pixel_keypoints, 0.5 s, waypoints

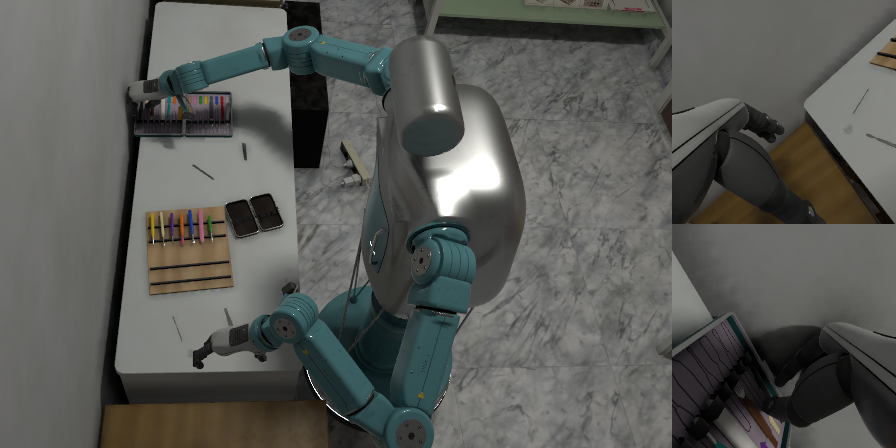R -516 -317 1848, -34 17 93, -94 -5 -34, 6, tips 15 31 125, 16 62 125, 6 43 73. L -201 258 1340, -13 56 82, 99 0 15, 96, tips 15 12 123, 21 -106 124, 4 -106 125. Base. Camera 1598, 13 -56 -82

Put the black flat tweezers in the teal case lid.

R312296470313324471305323473t500503499i500498499m500501500 L396657500 B500500500
